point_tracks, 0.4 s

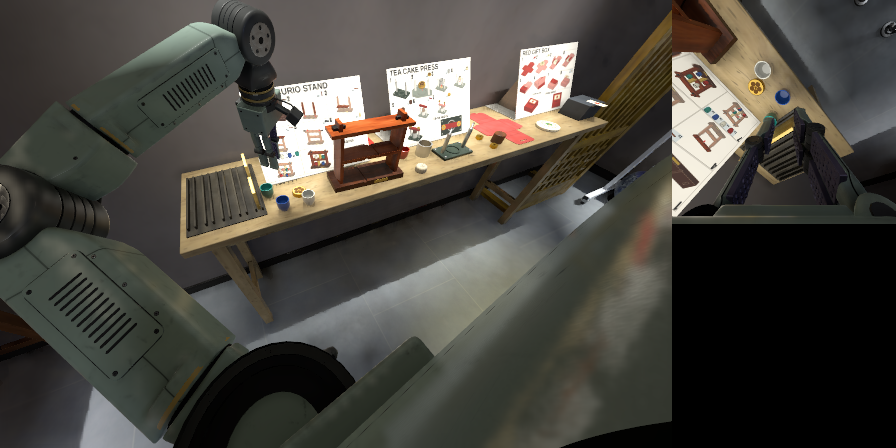R -158 -167 554, -7 51 86, -30 81 -51, 24. Base. Camera 1328, 0 -65 -76
0: (260.9, 109.4, 0.451)
1: (275.0, 149.6, 0.565)
2: (267.1, 161.4, 0.543)
base: (0.000, 0.000, 0.000)

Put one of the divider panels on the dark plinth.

0: (247.3, 128.3, 0.484)
1: (264.3, 159.8, 0.601)
2: (251.0, 168.9, 0.584)
